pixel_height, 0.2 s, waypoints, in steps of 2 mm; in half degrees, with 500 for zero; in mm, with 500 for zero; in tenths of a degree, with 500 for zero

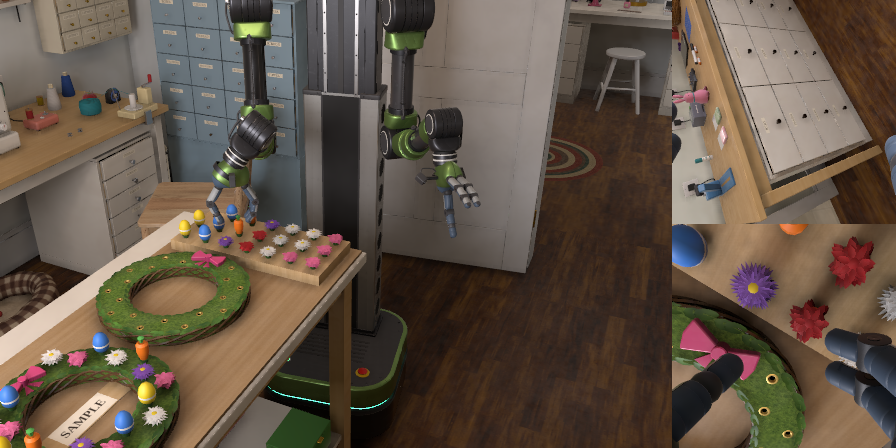R -260 792 1530, 0 100 0, 97 0 23, 52, tips 0 -35 145, 12 34 146, -12 34 146. L 294 747 1435, 21 56 -80, -14 83 55, 126, tips 0 75 145, 12 -74 147, -12 -74 147. Base. Camera 1795, 0 47 88, 100 0 0

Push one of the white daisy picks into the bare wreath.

R263207501500473499501t500500501i500501500m500501500 L461216524
